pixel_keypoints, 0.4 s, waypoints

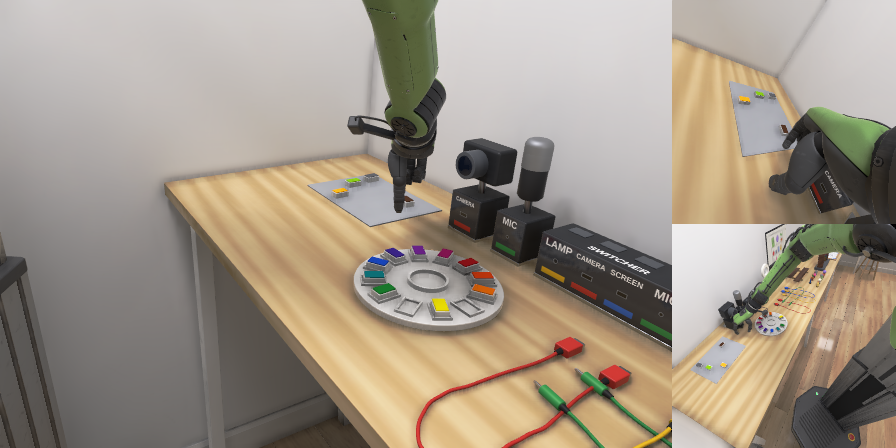R 110 -48 916, -1 86 51, 19 -50 84, 30, tips 15 16 124, 15 78 126, 6 43 74, -10 40 66. Base. Camera 1245, 3 -91 -41

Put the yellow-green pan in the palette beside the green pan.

R539334605536428617547413598t500500500i500500500m500500500r500500500 B500500500
